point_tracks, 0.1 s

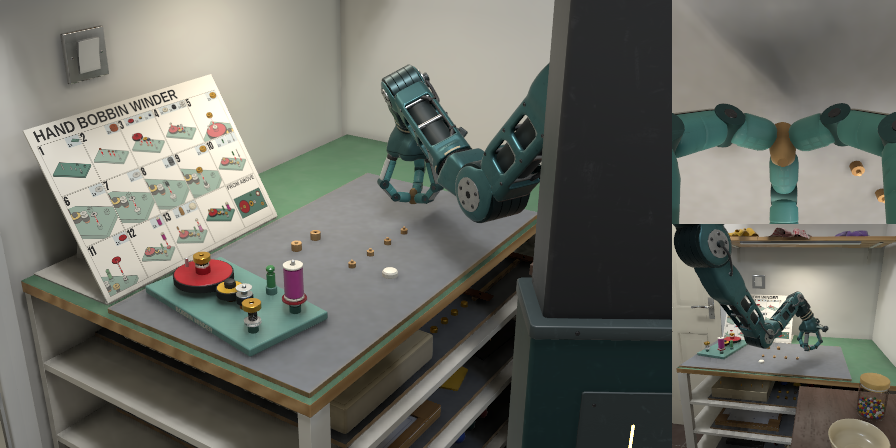R 145 -42 1598, 4 92 39, -29 38 -88, 11, tips 0 -14 135, 11 6 135, -12 7 135. Base. Camera 664, -2 -91 -40
0: (412.4, 138.7, 1.551)
1: (414.4, 197.7, 1.611)
2: (411.0, 203.7, 1.584)
3: (0.000, -0.014, 0.135)
4: (0.011, 0.006, 0.135)
5: (-0.012, 0.007, 0.135)
base: (0.000, 0.000, 0.000)

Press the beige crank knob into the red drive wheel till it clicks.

0: (384.1, 138.9, 1.543)
1: (385.6, 199.1, 1.599)
2: (384.6, 203.0, 1.581)
3: (0.000, -0.010, 0.133)
4: (0.004, 0.003, 0.130)
5: (-0.005, 0.003, 0.130)
